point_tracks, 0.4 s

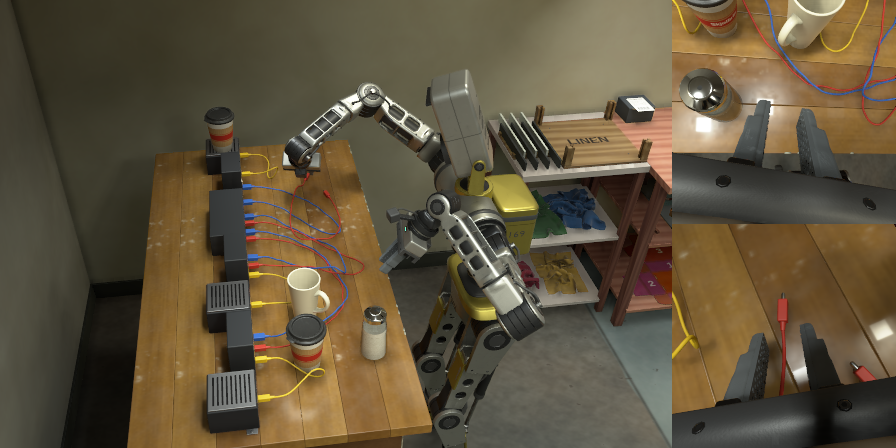R -96 -164 2244, 5 21 98, 100 5 -6, 29. L 115 91 1689, -57 64 51, 3 -61 79, 25. Base. Camera 2411, 0 -79 -61
0: (300.1, 158.2, 2.127)
1: (295.9, 169.5, 2.245)
2: (311.8, 170.2, 2.242)
10: (417.2, 229.5, 1.628)
11: (384.3, 255.9, 1.707)
12: (384.9, 268.6, 1.671)
base: (0.000, 0.000, 0.000)

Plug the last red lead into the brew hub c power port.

0: (301.8, 159.6, 2.151)
1: (296.8, 170.7, 2.269)
2: (312.6, 171.2, 2.267)
